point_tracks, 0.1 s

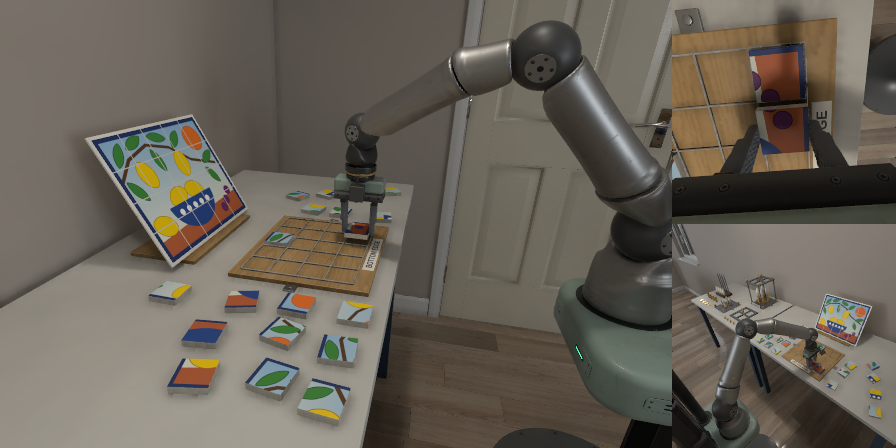R 52 8 953, -2 92 39, 97 11 -21, 53. Base. Camera 415, 2 -92 -38
0: (359.4, 177.1, 0.907)
1: (341.9, 224.8, 0.961)
2: (372.4, 228.2, 0.946)
base: (0.000, 0.000, 0.000)

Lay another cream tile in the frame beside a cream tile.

0: (359.3, 179.1, 0.908)
1: (344.5, 226.9, 0.961)
2: (369.6, 229.7, 0.949)
